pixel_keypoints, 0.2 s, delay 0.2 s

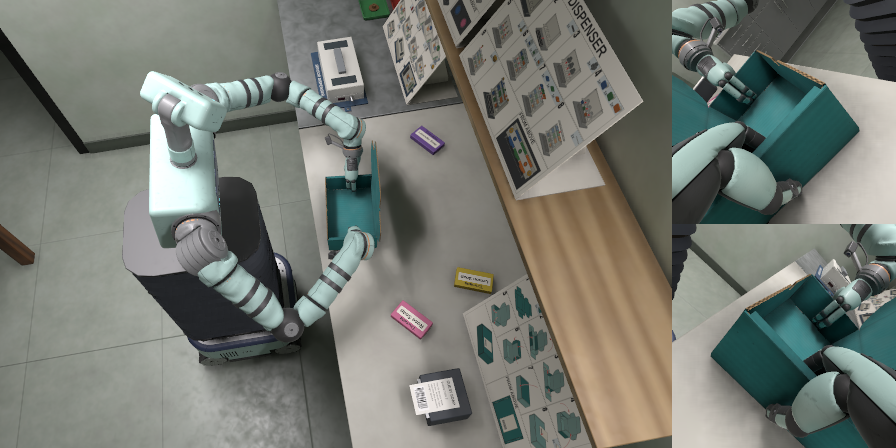R 56 69 1689, 4 52 86, -2 -86 52, 5, tips 12 33 103, 17 50 105, 4 51 104. L 49 -130 1800, 5 46 89, -5 -89 46, 3, tips 12 -32 103, 17 -48 104, 4 -48 103. Base. Camera 1526, -4 -49 -87

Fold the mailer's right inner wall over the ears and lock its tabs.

R516503500517537499517523502t500499500i500501500m500501500 L513409500512435501514448498t500501500i500500500m500499500
